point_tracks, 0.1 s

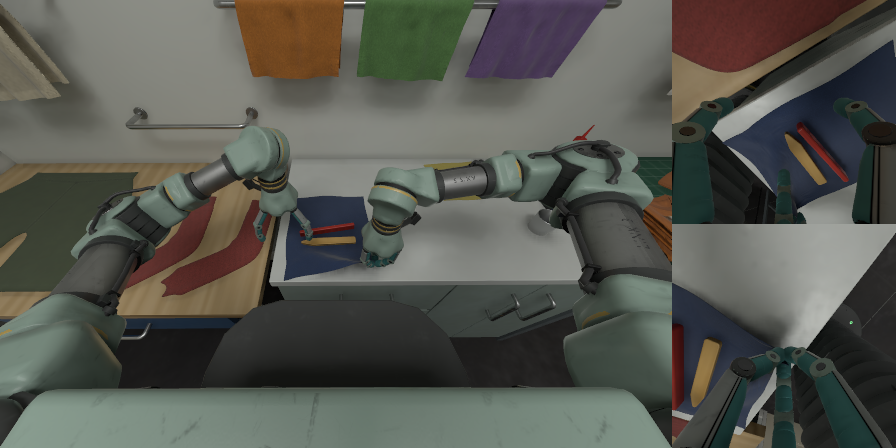R 101 93 569, 0 62 79, 1 79 -62, 0, tips 0 -6 148, 6 3 149, -9 5 150. L -134 5 611, 1 62 78, -2 -78 62, 124, tips 0 69 147, 61 -35 147, -61 -35 147. Base. Head 0 52. Camera 970, 0 -62 -79
0: (382.5, 232.0, 0.475)
1: (374.1, 256.1, 0.575)
2: (375.1, 263.1, 0.563)
3: (0.000, -0.006, 0.148)
4: (0.006, 0.003, 0.149)
5: (-0.009, 0.005, 0.150)
10: (276.4, 193.1, 0.517)
11: (288.7, 205.6, 0.656)
12: (282.6, 247.4, 0.567)
13: (0.000, 0.069, 0.147)
14: (0.061, -0.035, 0.147)
15: (-0.061, -0.035, 0.147)
base: (0.000, 0.000, 0.000)
head: (-0.002, 0.902)

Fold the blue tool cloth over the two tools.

0: (382.6, 232.1, 0.475)
1: (373.7, 252.2, 0.583)
2: (375.7, 267.4, 0.556)
3: (0.000, 0.014, 0.136)
4: (-0.020, -0.012, 0.130)
5: (0.019, -0.011, 0.130)
10: (280.7, 192.4, 0.519)
11: (291.5, 207.0, 0.653)
12: (287.3, 244.1, 0.573)
13: (0.000, 0.064, 0.147)
14: (0.052, -0.030, 0.147)
15: (-0.052, -0.030, 0.147)
